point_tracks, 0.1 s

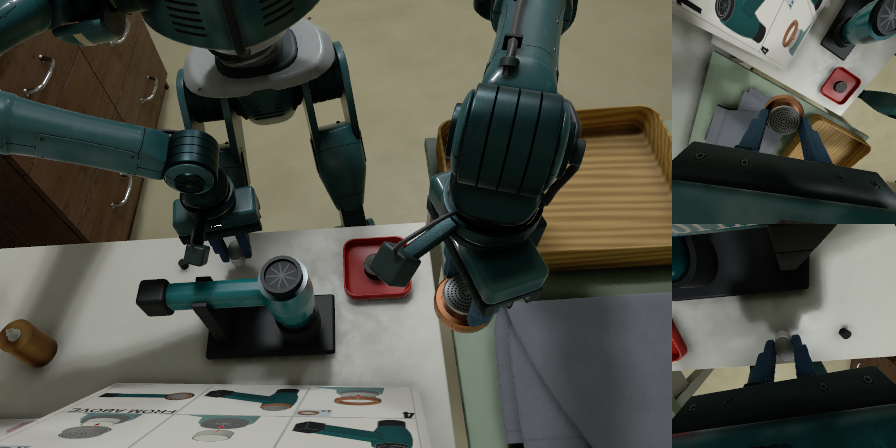R -153 41 795, 9 55 83, -98 18 -1, 23. L 124 63 494, 9 55 83, -29 -78 55, 43. Base. Camera 710, -9 -55 -83
0: (212.0, 204.2, 0.695)
1: (248.5, 247.6, 0.795)
2: (220.6, 252.7, 0.795)
10: (485.4, 218.7, 0.394)
11: (452.5, 261.6, 0.511)
12: (481.3, 318.6, 0.477)
base: (0.000, 0.000, 0.000)

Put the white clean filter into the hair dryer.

0: (207.6, 190.4, 0.659)
1: (244.1, 237.9, 0.759)
2: (219.4, 242.5, 0.758)
10: (485.4, 218.7, 0.394)
11: (454.6, 265.8, 0.509)
12: (479.0, 313.9, 0.479)
